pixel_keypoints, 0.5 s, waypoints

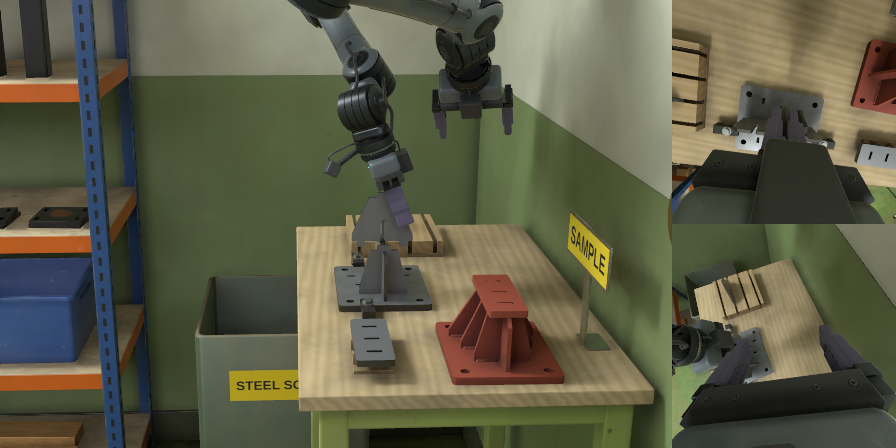R 228 -160 1498, 20 52 83, 98 -4 -20, 94. L 119 -12 1611, 36 89 29, 4 29 -96, 10. Base. Camera 594, 0 -96 -29

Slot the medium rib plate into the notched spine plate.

R632282500 L542436509566529512564524505
